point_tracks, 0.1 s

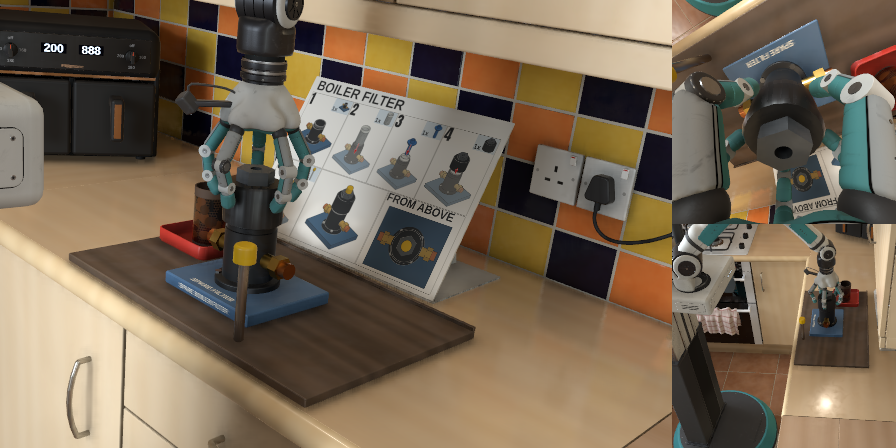R -110 -44 1130, -11 95 30, 54 -20 82, 89, tips 0 -53 146, 50 -16 146, 31 42 147, -31 42 146, -50 -16 146. Base. Camera 477, 11 -95 -30
0: (260.2, 102.4, 1.094)
1: (227.2, 197.5, 1.086)
2: (277.4, 183.8, 1.174)
3: (0.000, -0.053, 0.146)
4: (0.050, -0.016, 0.146)
5: (0.031, 0.042, 0.147)
6: (-0.031, 0.042, 0.146)
7: (-0.050, -0.016, 0.146)
base: (0.000, 0.000, 0.000)

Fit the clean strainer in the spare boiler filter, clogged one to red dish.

0: (260.1, 102.9, 1.093)
1: (244.2, 201.5, 1.078)
2: (261.2, 181.1, 1.181)
3: (0.000, -0.052, 0.146)
5: (0.031, 0.043, 0.147)
